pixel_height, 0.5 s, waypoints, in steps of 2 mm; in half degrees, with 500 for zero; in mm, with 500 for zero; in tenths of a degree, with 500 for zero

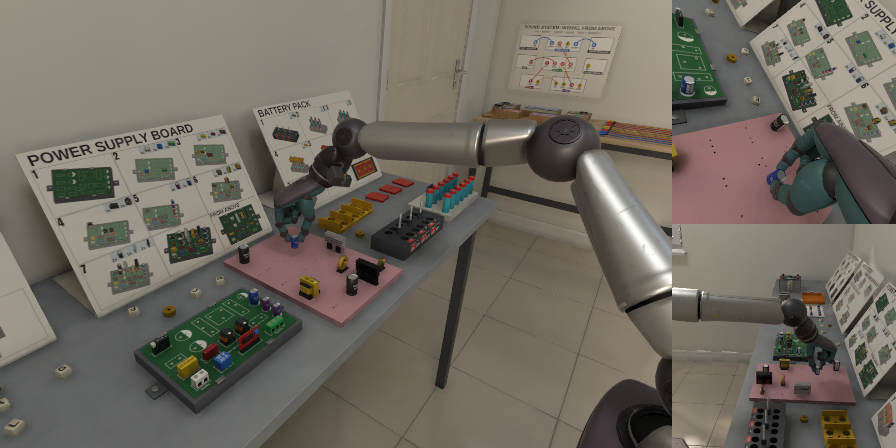R -81 406 745, -1 100 0, -100 -1 3, 3, tips 15 33 124, 16 59 125, 7 44 66, -10 40 58, -22 41 53. Base. Camera 1251, 1 45 89, 100 -2 0

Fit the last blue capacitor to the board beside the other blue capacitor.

R250268422500501502497t501511497i502488496m500501497r500501498l500500499 B500500500
